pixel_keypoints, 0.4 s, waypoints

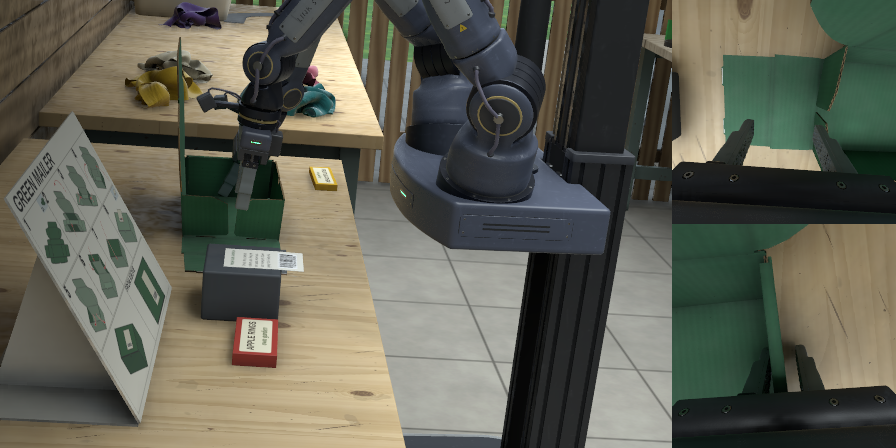R -213 -73 2155, -50 81 32, -6 -40 91, 26. L -153 -49 1833, -22 92 33, -9 -36 93, 67. Base. Camera 637, 9 -95 -31

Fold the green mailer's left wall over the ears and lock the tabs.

R420376501388458501389445501 L402410471398498476398532473 B500500500
